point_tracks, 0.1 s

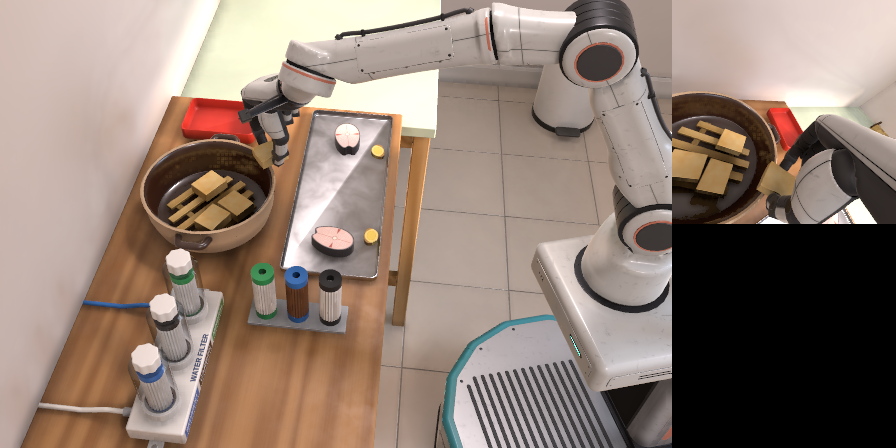R -124 -144 1365, 1 66 75, -53 -63 57, 21, tips 22 37 176, 22 97 177, 9 62 98, -14 58 88, -30 57 79. Base. Camera 1048, 1 -67 -74
0: (263.9, 96.6, 1.275)
1: (274.4, 153.2, 1.353)
2: (264.2, 140.7, 1.376)
3: (0.022, 0.037, 0.176)
4: (0.022, 0.097, 0.177)
5: (0.009, 0.062, 0.098)
6: (-0.014, 0.058, 0.088)
7: (-0.030, 0.057, 0.079)
base: (0.000, 0.000, 0.000)

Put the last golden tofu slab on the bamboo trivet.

0: (234.3, 103.1, 1.264)
1: (246.5, 158.9, 1.344)
2: (234.7, 147.8, 1.364)
3: (0.022, 0.038, 0.176)
4: (0.022, 0.096, 0.177)
7: (-0.030, 0.057, 0.080)
